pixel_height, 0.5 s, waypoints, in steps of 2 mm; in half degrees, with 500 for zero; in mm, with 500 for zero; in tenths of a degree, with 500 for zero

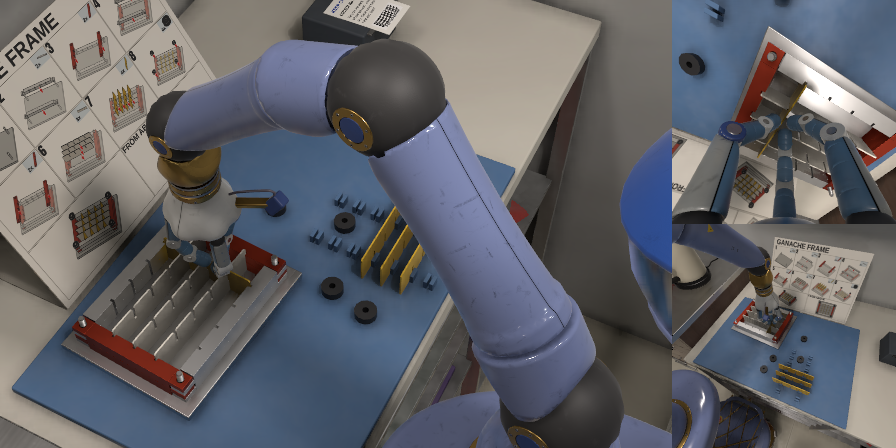R -170 1028 784, 3 100 7, -53 7 -84, 8, tips 0 -13 147, 9 7 146, -9 7 146. Base. Camera 1912, -1 78 63, 100 2 0

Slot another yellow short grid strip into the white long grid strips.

R232244451499502500510t500495499i505501500m495502500 B500500500
